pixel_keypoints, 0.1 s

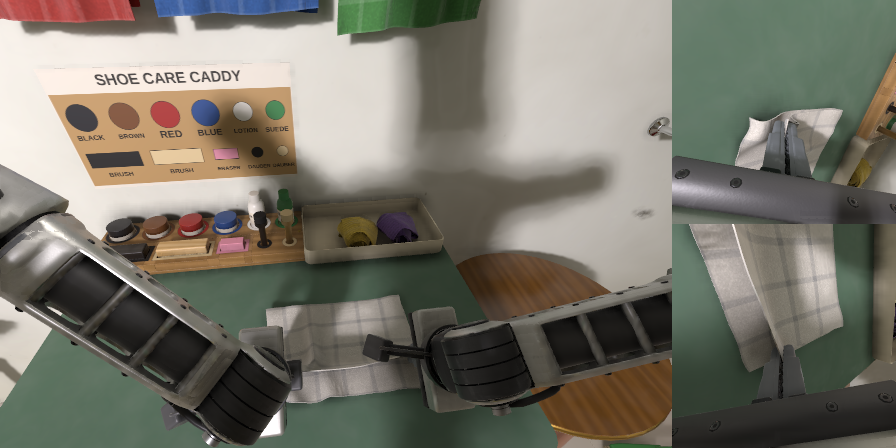R 120 196 489, -7 34 94, -11 -94 34, 2. L -91 212 469, -7 34 94, -10 -94 33, 2. Base. Head -10 37. Camera 1264, 0 -80 -60

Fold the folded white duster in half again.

R608707504580714501576686505 L425743503437712504437742501 B500500500
